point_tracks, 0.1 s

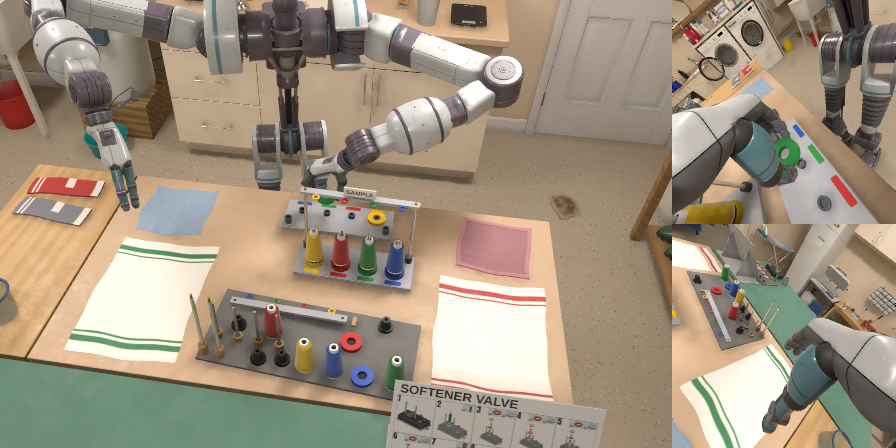R -538 -99 1584, -1 72 69, 38 64 -67, 119, tips 21 -14 152, 30 130 154, 6 130 155. L -30 -97 1922, -1 72 70, 95 23 -22, 50, tips 21 -22 153, 33 -91 154, 9 -93 154. Base. Camera 1372, 1 -72 -69
0: (115.0, 147.1, 1.501)
1: (122.2, 169.0, 1.631)
2: (130.4, 201.5, 1.538)
3: (0.021, -0.014, 0.152)
4: (0.030, 0.130, 0.154)
5: (0.006, 0.130, 0.155)
10: (325.3, 161.9, 1.838)
11: (335.9, 194.6, 1.914)
12: (314.8, 189.6, 1.930)
13: (0.021, -0.022, 0.153)
14: (0.033, -0.091, 0.154)
15: (0.009, -0.093, 0.154)
base: (0.000, 0.000, 0.000)

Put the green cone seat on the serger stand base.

0: (114.9, 147.4, 1.502)
1: (122.2, 169.2, 1.631)
2: (130.3, 201.7, 1.539)
10: (325.7, 171.8, 1.867)
11: (334.1, 203.3, 1.944)
12: (317.6, 199.4, 1.957)
13: (0.022, -0.032, 0.152)
14: (0.033, -0.086, 0.153)
15: (0.009, -0.088, 0.153)
